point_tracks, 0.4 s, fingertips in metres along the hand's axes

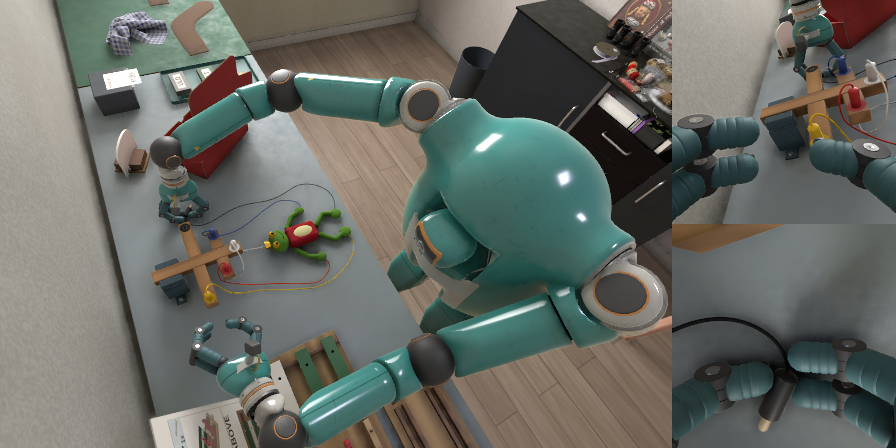R -408 -17 984, -15 60 79, -96 9 -25, 8, tips 0 -14 129, 12 10 130, -12 11 131. L -221 186 672, -60 -57 55, 73 -11 68, 26, tips 0 22 129, 12 -21 130, -12 -21 130. Base. Camera 865, 11 -53 -84
0: (176.7, 186.9, 0.889)
1: (190.9, 216.3, 0.987)
2: (179.9, 217.2, 0.980)
3 thumb: (0.000, -0.014, 0.129)
4 index: (0.012, 0.010, 0.130)
5 middle: (-0.012, 0.011, 0.131)
10: (246.2, 374.9, 0.605)
11: (227.7, 319.2, 0.687)
12: (204.0, 326.7, 0.656)
13 thumb: (0.000, 0.022, 0.129)
14 index: (0.012, -0.021, 0.130)
15 middle: (-0.012, -0.021, 0.130)
base: (0.000, 0.000, 0.000)

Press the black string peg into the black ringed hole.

0: (176.8, 187.0, 0.890)
1: (189.4, 216.5, 0.987)
2: (181.6, 217.2, 0.982)
3 thumb: (0.000, 0.001, 0.119)
4 index: (0.012, -0.003, 0.123)
5 middle: (-0.012, -0.004, 0.122)
10: (246.1, 374.8, 0.605)
11: (227.6, 319.2, 0.687)
12: (203.9, 326.7, 0.656)
13 thumb: (0.000, 0.022, 0.130)
14 index: (0.012, -0.022, 0.131)
15 middle: (-0.012, -0.022, 0.130)
